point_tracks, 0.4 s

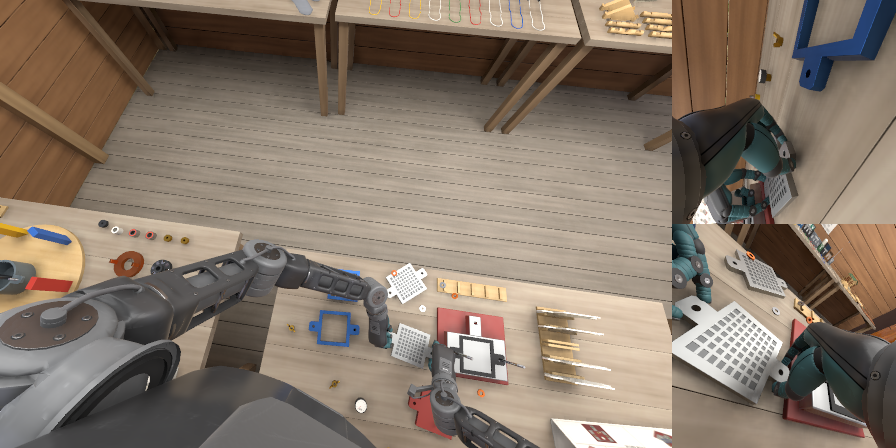R 325 438 807, 15 38 91, 35 -88 31, 17, tips 15 25 124, 15 71 125, 6 43 75, -10 40 66. L 178 387 827, 60 46 65, 34 -89 31, 15, tips 15 -25 124, 15 -66 125, 6 -43 72, -10 -40 64. Base. Camera 923, 0 -33 -94
0: (440.8, 358.1, 0.698)
1: (430.5, 359.2, 0.801)
2: (433.0, 347.7, 0.813)
3: (0.015, 0.025, 0.124)
4: (0.015, 0.071, 0.125)
5: (0.006, 0.043, 0.075)
6: (-0.010, 0.040, 0.066)
10: (369.1, 329.2, 0.749)
11: (388.1, 330.1, 0.833)
12: (385.4, 340.5, 0.822)
13: (0.015, -0.025, 0.124)
14: (0.015, -0.066, 0.125)
15: (0.006, -0.043, 0.072)
16: (-0.010, -0.040, 0.064)
base: (0.000, 0.000, 0.000)

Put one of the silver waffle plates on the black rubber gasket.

0: (444.5, 359.7, 0.674)
1: (434.0, 357.9, 0.781)
2: (435.4, 351.5, 0.787)
3: (0.018, 0.058, 0.112)
4: (0.020, 0.038, 0.113)
5: (0.006, 0.043, 0.069)
6: (-0.010, 0.040, 0.061)
10: (370.1, 329.7, 0.726)
11: (389.1, 332.8, 0.807)
12: (387.4, 339.0, 0.801)
13: (0.017, -0.045, 0.118)
14: (0.018, -0.045, 0.118)
15: (0.006, -0.043, 0.068)
16: (-0.010, -0.040, 0.060)
